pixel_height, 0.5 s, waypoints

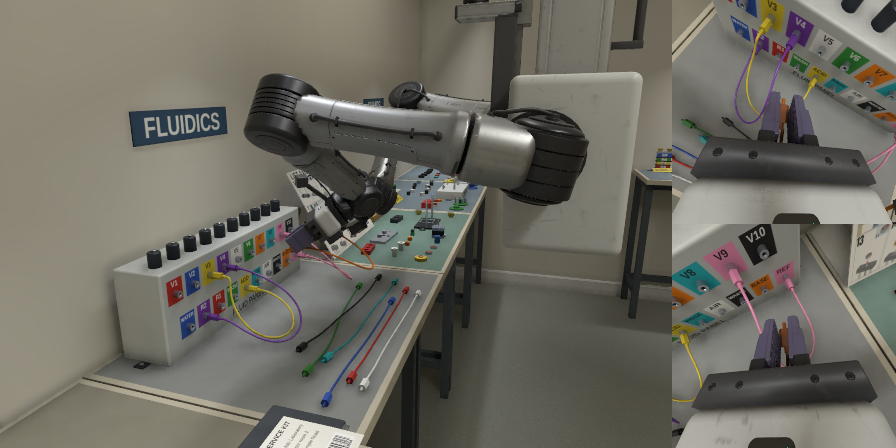R -15 338 1264, -62 59 52, 64 0 77, 13. L -93 303 1024, -81 58 -2, -3 0 100, 13. Base. Camera 494, -1 25 97, 100 2 0

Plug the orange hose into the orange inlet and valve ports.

R310240116500464501487 L285223201501542502487 B500499500
